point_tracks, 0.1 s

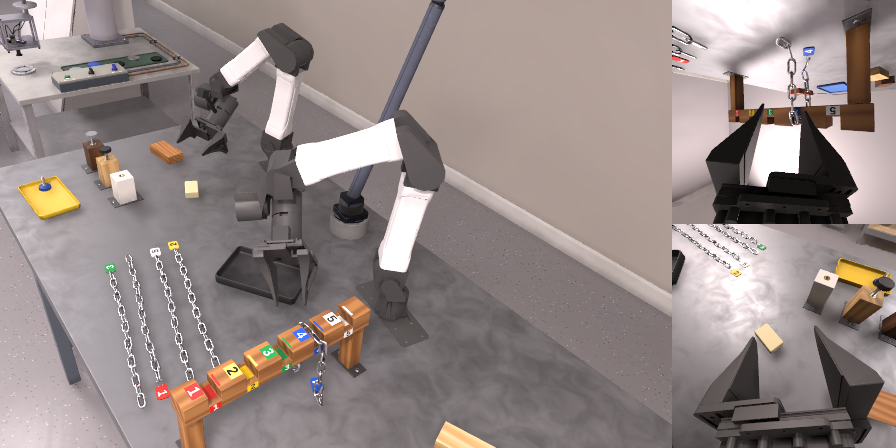R -388 -211 1485, -44 84 -33, -89 -44 8, 75. L -83 139 1021, 2 94 -34, 99 -6 -12, 50. Camera 839, 8 -81 -58
0: (213.7, 110.2, 1.524)
1: (206.2, 152.1, 1.481)
2: (175.4, 136.9, 1.489)
10: (290.6, 236.9, 1.062)
11: (308.6, 297.6, 1.017)
12: (271.4, 299.3, 1.025)

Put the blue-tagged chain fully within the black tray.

10: (290.3, 238.9, 1.063)
11: (308.3, 298.7, 1.012)
12: (270.6, 300.2, 1.017)
